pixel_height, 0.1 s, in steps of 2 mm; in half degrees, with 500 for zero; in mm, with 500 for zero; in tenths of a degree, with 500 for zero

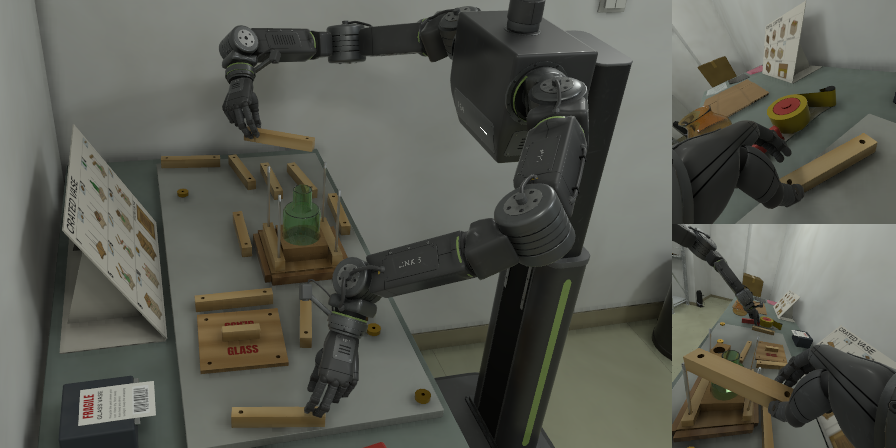R -138 690 1469, 36 91 -22, -27 -13 -96, 17, tips 12 24 104, 20 53 105, 5 53 105, -8 35 47, -18 35 43. L 7 874 873, -36 93 -2, -6 0 100, 36, tips 12 -15 105, 20 -63 106, 5 -64 106, -9 -34 56, -18 -32 50. Base. Camera 1788, 3 53 85, 100 -5 0

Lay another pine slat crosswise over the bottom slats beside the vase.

R255131549500497500485t502516495i499492497m500492496r500500500l500500500 L312396457500500500501t500500500i500499500m500500500r500500499l500500500 B500500500
